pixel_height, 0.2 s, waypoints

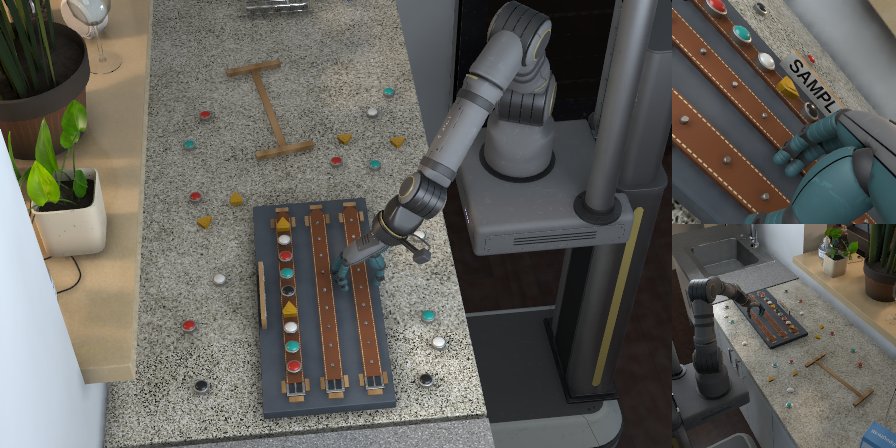R 3 1438 1240, 0 100 0, -100 0 -9, 43, tips 12 12 105, 18 67 106, 3 67 106. Base. Camera 1481, -2 72 69, 100 3 0

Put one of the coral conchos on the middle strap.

R359274063500500500501t500499500i500500500m500500500 B500500500
